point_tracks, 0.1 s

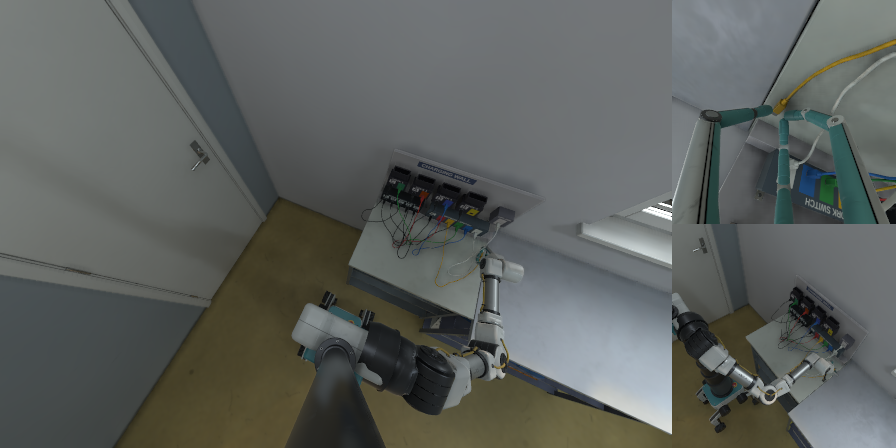R 773 156 1190, 24 -13 96, -91 -37 18, 13, tips 0 -26 199, 6 3 199, -6 3 200. Base. Camera 1941, -1 -42 -91
0: (490.2, 258.7, 1.074)
1: (483.8, 253.7, 1.187)
2: (477.3, 251.2, 1.193)
3: (0.000, -0.026, 0.199)
4: (0.006, 0.003, 0.199)
5: (-0.006, 0.003, 0.200)
base: (0.000, 0.000, 0.000)

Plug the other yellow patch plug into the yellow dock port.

0: (488.0, 259.8, 1.088)
1: (482.1, 254.9, 1.201)
2: (475.9, 252.3, 1.207)
4: (0.005, 0.003, 0.199)
5: (-0.005, 0.004, 0.199)
base: (0.000, 0.000, -0.001)
